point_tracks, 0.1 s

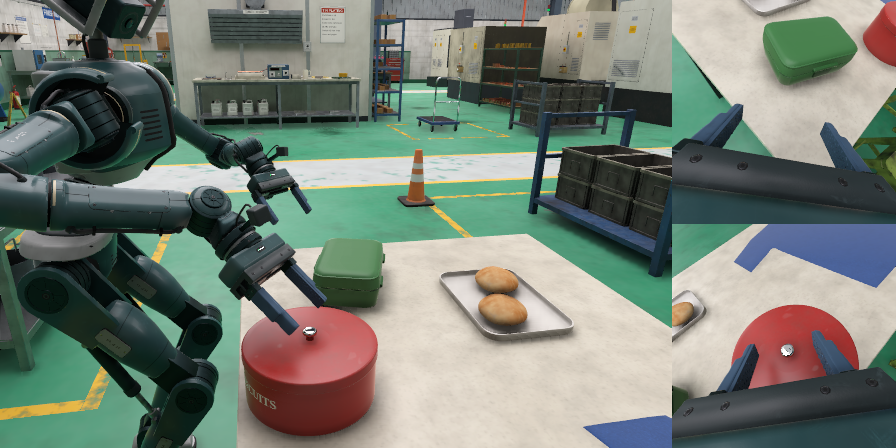R -47 126 688, 71 69 -12, -45 31 -84, 72. L -113 -26 1189, 55 80 -24, -66 25 -70, 104. Camera 488, 0 -94 -34
0: (246.1, 251.7, 0.703)
1: (318.0, 295.9, 0.726)
2: (285.8, 325.3, 0.650)
10: (264.9, 175.5, 1.217)
11: (271.0, 218.5, 1.145)
12: (307.2, 206.9, 1.232)

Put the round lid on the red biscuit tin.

0: (233.0, 223.6, 0.698)
1: (307.8, 268.0, 0.732)
2: (265.8, 300.6, 0.637)
10: (264.8, 175.5, 1.217)
11: (270.9, 218.6, 1.145)
12: (307.1, 206.9, 1.232)
